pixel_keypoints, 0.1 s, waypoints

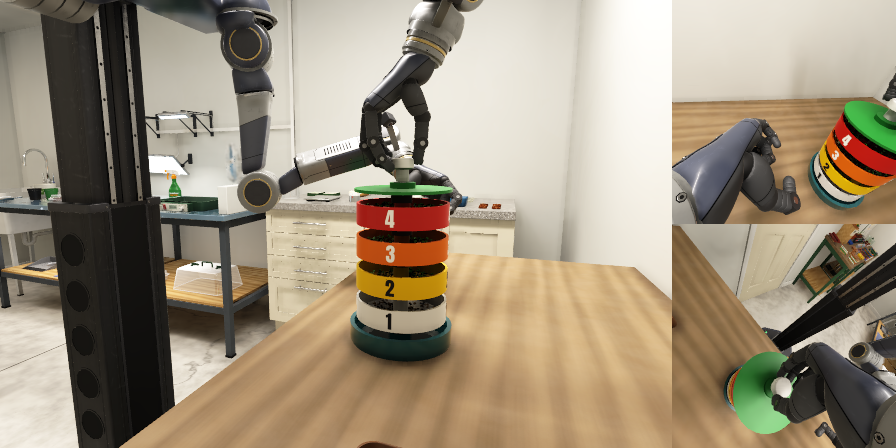R 92 -90 564, 23 96 14, -97 21 13, 24, tips 14 28 124, 22 67 126, 4 68 125, -12 62 122, -28 64 109. L 160 -14 740, -26 81 -53, -93 -5 38, 29, tips 16 -16 107, 16 -77 108, 6 -43 74, -10 -40 66, -22 -40 59. Base. Camera 268, -1 -99 -16

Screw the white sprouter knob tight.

R550275528574398488556405513t503519494i498486496m500493497r500500500l500500500 L595415499572486501602489498t500500500i500500500m500500499r500500500l500500500 B500500500
